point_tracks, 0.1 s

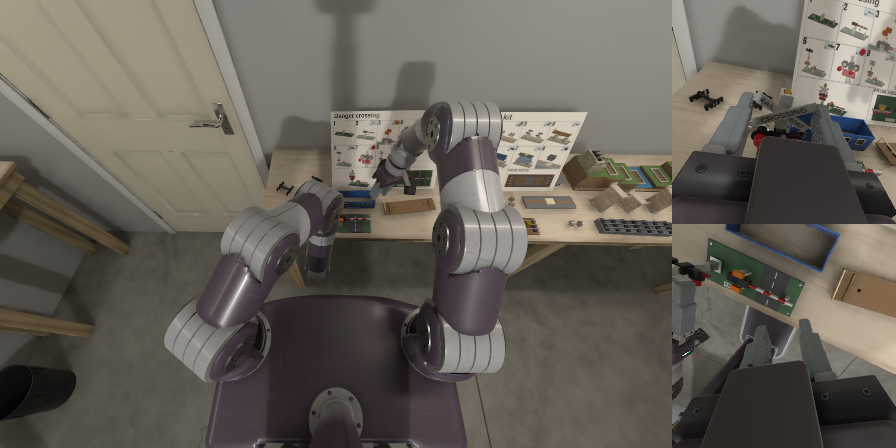R 140 -101 849, -24 48 84, 83 -34 43, 33. L -49 -60 876, 2 -82 57, 100 2 -1, 65. Base. Head 0 60. Camera 867, 0 -49 -87
0: (393.7, 167.5, 0.748)
1: (371.5, 194.3, 0.837)
2: (383.9, 189.6, 0.860)
10: (318.3, 235.5, 0.808)
11: (333.1, 205.4, 0.876)
12: (307.8, 204.8, 0.877)
base: (0.000, 0.000, 0.000)
head: (0.001, 1.051)

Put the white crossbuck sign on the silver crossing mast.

10: (318.0, 236.2, 0.813)
11: (331.3, 206.3, 0.881)
12: (309.1, 205.8, 0.882)
head: (0.003, 1.048)
